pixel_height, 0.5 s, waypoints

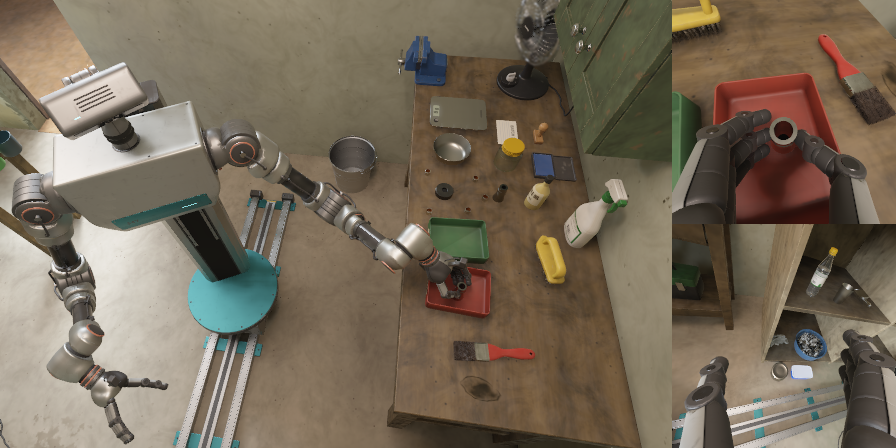R -556 1171 126, 73 52 -44, -29 -34 -89, 126, tips 0 -75 145, 23 74 147, 0 74 147, -23 74 147. L 324 1121 445, 63 71 -31, -45 0 -89, 22, tips 0 20 144, 23 -23 146, 0 -20 146, -23 -23 146. Base. Camera 1172, -3 86 51, 100 3 0

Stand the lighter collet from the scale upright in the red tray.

R144409001 L457287050500500500504t500502499i500498500m500497500r500498500 B500500500
